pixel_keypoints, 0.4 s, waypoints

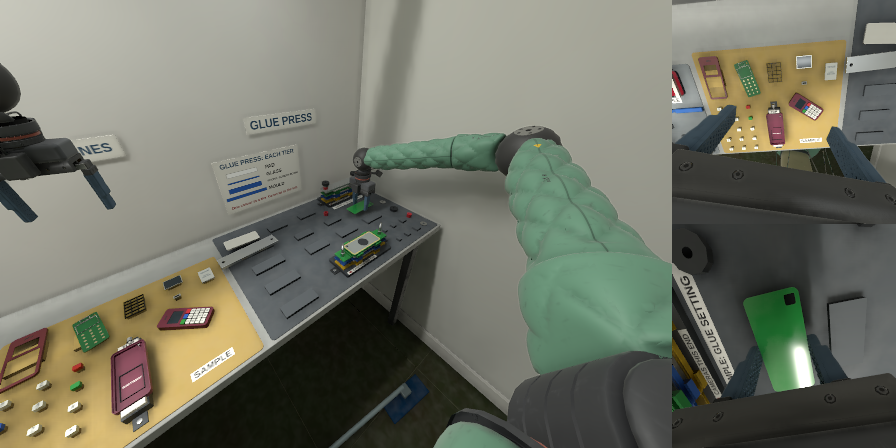R 109 -87 1005, 0 81 59, 67 44 -60, 55. L -511 -30 430, 0 81 58, 92 -22 31, 110. Base. Camera 551, 0 -81 -59

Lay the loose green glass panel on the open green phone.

R526418425517457419531461443 L183380497275465498188485498
